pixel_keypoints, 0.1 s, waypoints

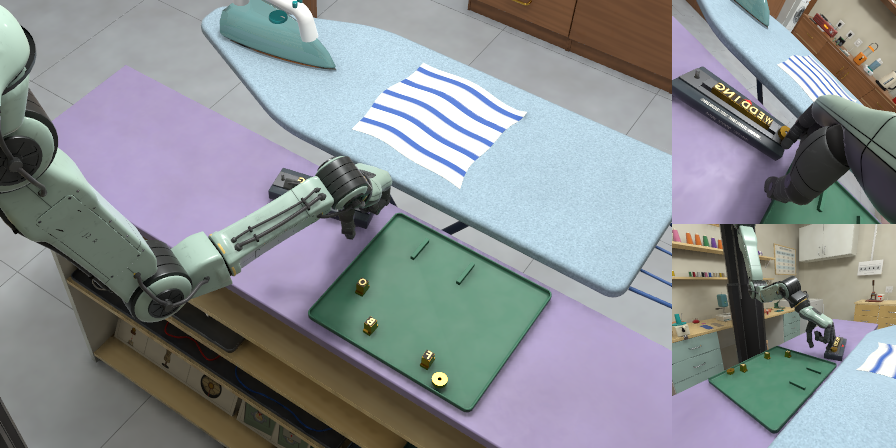R 42 -13 1785, 1 64 77, 40 -71 58, 32, tips 20 19 148, 19 88 150, 7 53 89, -13 49 80. Camera 1408, -1 -65 -76

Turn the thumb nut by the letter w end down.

R513415499508497497519465499t500500500i501501500m500500500r500500499
